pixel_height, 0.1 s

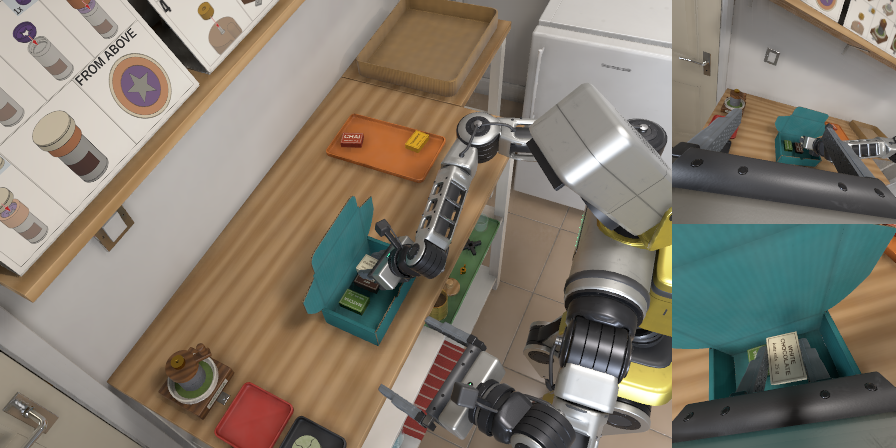R -101 1101 703, -58 70 43, 59 -1 81, 41. L -21 810 352, -73 23 64, 62 -16 76, 110. Base. Camera 1203, -13 79 60, 99 16 0

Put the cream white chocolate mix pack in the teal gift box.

R360280103499490500495 L411357393500500500500 B500500500
